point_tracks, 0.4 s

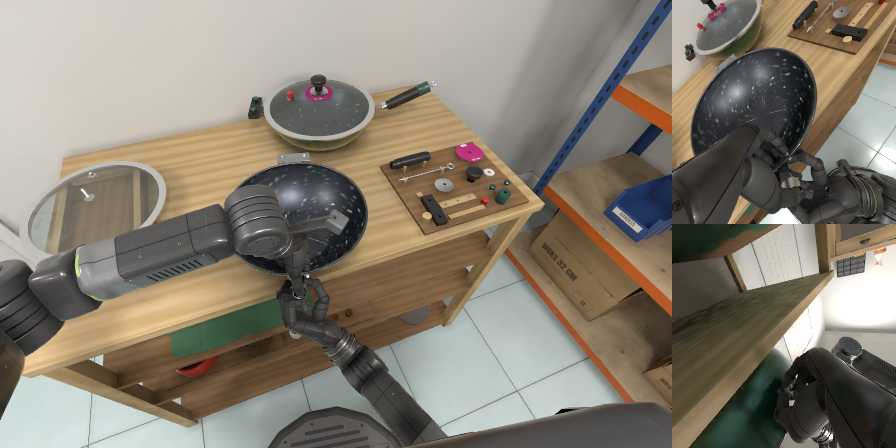R -72 101 645, -12 -99 0, -99 12 -8, 0, tips 17 36 106, 19 55 108, 6 44 76, -10 41 68, -21 40 61. L -64 102 614, 12 84 53, 0 53 -85, 49, tips 15 -17 124, 22 -78 125, 4 -83 125, -12 -75 121, -28 -90 109. Base. Head -10 52. Camera 630, 0 -61 -79
0: (305.3, 336.0, 0.644)
1: (302.9, 274.1, 0.645)
2: (292.6, 275.5, 0.644)
3: (0.017, 0.036, 0.106)
4: (0.019, 0.055, 0.108)
5: (0.006, 0.044, 0.076)
6: (-0.010, 0.041, 0.068)
7: (-0.021, 0.040, 0.061)
10: (288.2, 223.6, 0.550)
11: (299.0, 291.0, 0.585)
12: (302.2, 266.1, 0.643)
13: (0.015, -0.017, 0.124)
14: (0.022, -0.078, 0.125)
15: (0.004, -0.083, 0.125)
16: (-0.012, -0.075, 0.121)
17: (-0.028, -0.090, 0.109)
base: (0.000, 0.000, 0.000)
head: (-0.174, 0.909)

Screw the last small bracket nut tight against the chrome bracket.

0: (305.4, 335.7, 0.645)
1: (303.7, 273.8, 0.646)
2: (291.9, 275.4, 0.644)
3: (0.017, 0.034, 0.106)
4: (0.021, 0.059, 0.108)
6: (-0.010, 0.041, 0.067)
10: (288.2, 223.9, 0.551)
11: (299.4, 288.5, 0.591)
12: (302.0, 269.0, 0.637)
13: (0.014, -0.025, 0.123)
14: (0.021, -0.073, 0.125)
15: (0.003, -0.079, 0.124)
